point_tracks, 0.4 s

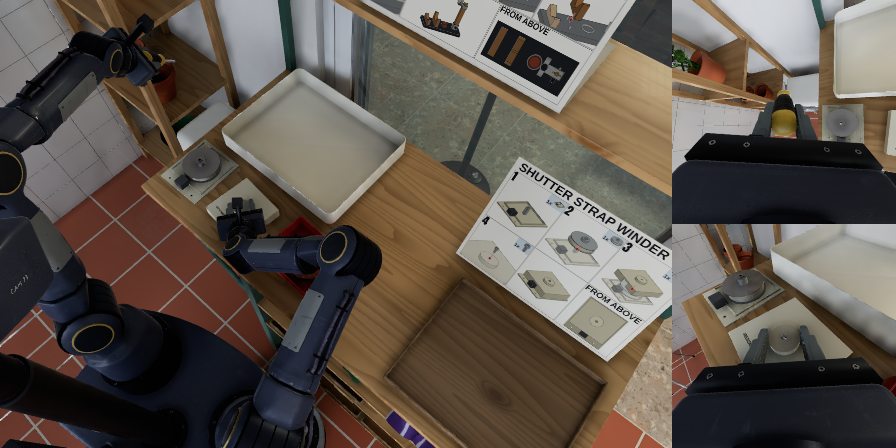R -245 -47 1272, -18 -51 84, 98 -19 9, 44. L -416 -366 1094, 6 -29 96, 62 76 19, 28. Base. Camera 1157, 0 -47 -88
0: (240.9, 229.0, 1.171)
1: (227.6, 207.3, 1.269)
2: (252.3, 202.7, 1.275)
10: (122.4, 56.0, 0.979)
11: (155.3, 67.0, 1.099)
12: (140.2, 49.0, 1.090)
base: (0.000, 0.000, 0.000)

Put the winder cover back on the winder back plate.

0: (236.1, 216.1, 1.116)
1: (224.5, 194.0, 1.214)
2: (246.5, 189.9, 1.219)
10: (122.3, 56.1, 0.979)
11: (150.8, 61.7, 1.096)
12: (144.6, 54.3, 1.092)
